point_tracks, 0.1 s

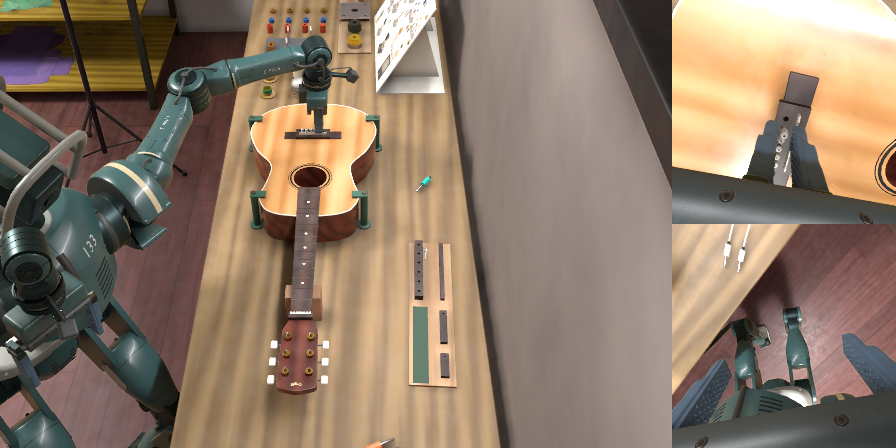R -408 192 1227, 2 72 69, -61 56 -56, 110. L -42 -244 2005, 2 71 71, -3 71 -71, 14. Base. Camera 2132, -2 -72 -69
0: (42.6, 298.3, 1.144)
1: (97.6, 323.5, 1.264)
2: (28.9, 379.4, 1.191)
10: (316.5, 83.7, 1.921)
11: (317.7, 128.5, 1.993)
12: (318.3, 119.8, 2.018)
base: (0.000, 0.000, 0.000)

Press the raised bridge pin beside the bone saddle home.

10: (317.2, 82.4, 1.918)
11: (318.4, 127.3, 1.991)
12: (318.9, 118.6, 2.015)
